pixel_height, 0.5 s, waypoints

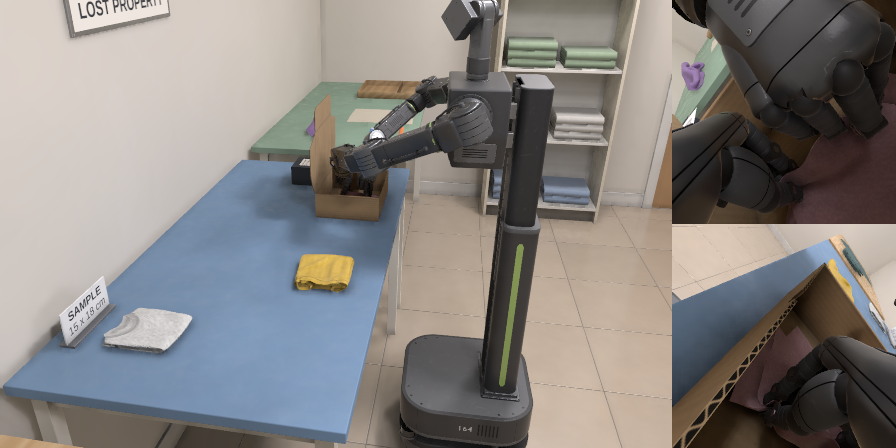R 107 798 1948, -12 99 2, -18 0 -98, 0, tips 12 29 106, 21 39 104, 4 40 106, -8 36 47, -18 35 43. L 25 797 1965, -12 99 2, -19 -1 -98, 0, tips 11 -29 105, 21 -40 105, 5 -42 107, -9 -36 47, -18 -35 43. Base. Camera 821, 0 42 91, 100 1 0

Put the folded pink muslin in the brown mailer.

R364193024510502507501t502518493i497494498m500493496r500500500l500500500 L341191024508500508500t503481494i497507497m500510494r500500500l501501501 B500500500
